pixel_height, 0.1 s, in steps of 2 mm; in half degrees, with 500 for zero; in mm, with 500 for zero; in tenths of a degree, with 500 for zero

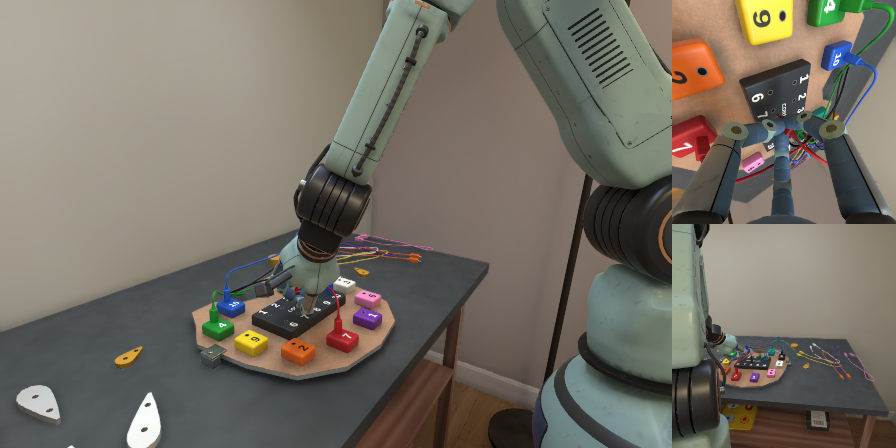R -57 302 614, -23 79 56, -24 -61 76, 2, tips 0 -7 144, 11 2 144, -10 2 144. Base. Camera 1143, 1 27 96, 100 -3 0

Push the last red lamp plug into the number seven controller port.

R297297418504500499514t500510494i468492475m532492476
